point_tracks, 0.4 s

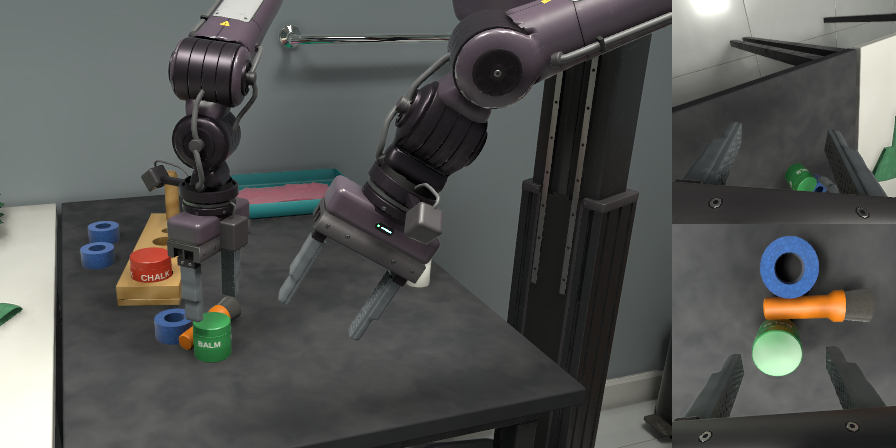R -156 94 921, -3 94 35, 43 -30 85, 69. L -11 83 717, -51 81 28, -86 -47 -22, 70. Base. Camera 487, 2 -94 -35
0: (208.7, 207.5, 0.879)
1: (190.8, 311.5, 0.883)
2: (231.2, 284.0, 0.959)
10: (388.3, 207.1, 0.684)
11: (283.6, 286.7, 0.707)
12: (362.1, 326.9, 0.727)
base: (0.000, 0.000, 0.000)

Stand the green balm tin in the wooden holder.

0: (207.5, 229.5, 0.887)
1: (190.5, 332.7, 0.891)
2: (230.6, 303.6, 0.967)
10: (388.5, 207.0, 0.684)
11: (283.7, 286.6, 0.707)
12: (362.2, 326.8, 0.727)
